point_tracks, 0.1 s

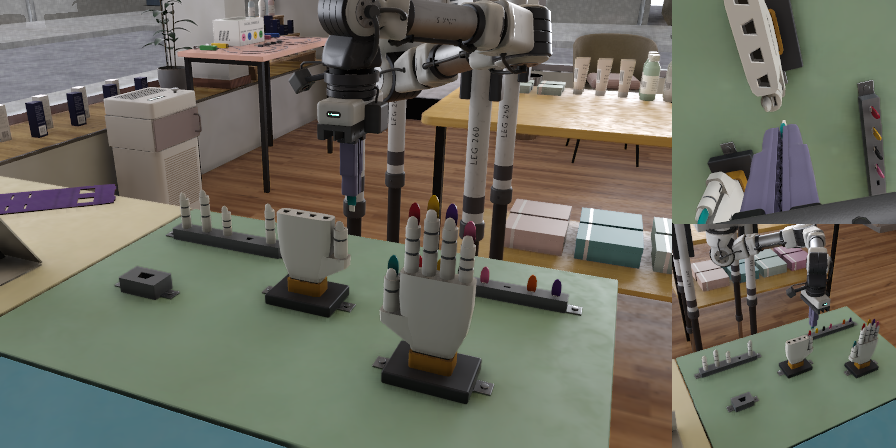R 21 -52 847, 1 93 36, 41 -33 85, 2. Base. Camera 459, -1 -92 -38
0: (350.6, 94.8, 0.803)
1: (347.4, 186.8, 0.838)
2: (353.6, 182.3, 0.856)
base: (0.000, 0.000, 0.000)

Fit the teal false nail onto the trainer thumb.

0: (341.3, 103.0, 0.807)
1: (338.5, 194.1, 0.842)
2: (344.4, 189.8, 0.859)
